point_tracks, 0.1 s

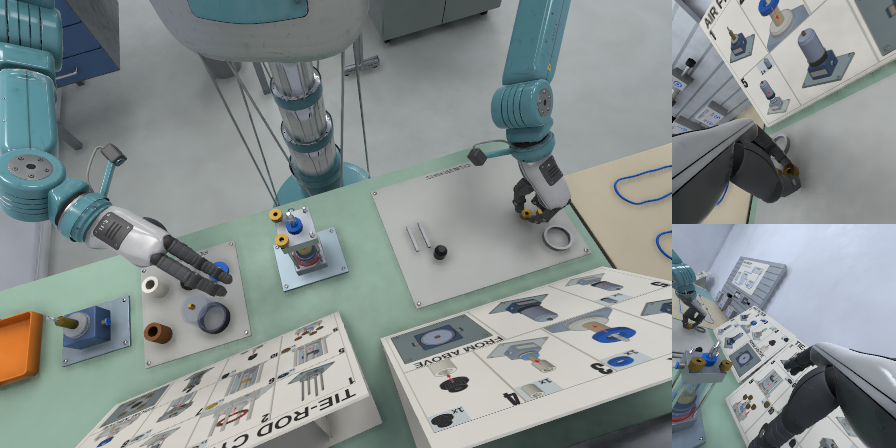R -187 59 512, 55 46 70, 67 27 -69, 96, tips 15 -12 123, 21 106 124, 4 106 125. L 363 -21 689, 11 43 90, -66 -65 39, 5, tips 15 -32 124, 16 -60 126, 7 -44 65. Base. Camera 669, -10 -43 -90
0: (119.5, 226.3, 0.428)
1: (185.8, 251.1, 0.552)
2: (220.1, 280.6, 0.472)
3: (0.015, -0.012, 0.123)
4: (0.021, 0.106, 0.124)
5: (0.004, 0.106, 0.125)
10: (554.1, 177.7, 0.582)
11: (521.1, 207.9, 0.694)
12: (532.6, 216.3, 0.684)
13: (0.015, -0.032, 0.124)
14: (0.016, -0.060, 0.126)
15: (0.007, -0.044, 0.065)
base: (0.000, 0.000, 0.000)

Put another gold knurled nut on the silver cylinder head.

0: (119.3, 226.1, 0.427)
1: (185.7, 251.1, 0.552)
2: (219.9, 280.5, 0.472)
10: (546.7, 173.0, 0.562)
11: (515.4, 205.6, 0.674)
12: (524.4, 212.7, 0.666)
13: (0.017, -0.046, 0.119)
14: (0.018, -0.046, 0.121)
15: (0.007, -0.044, 0.063)
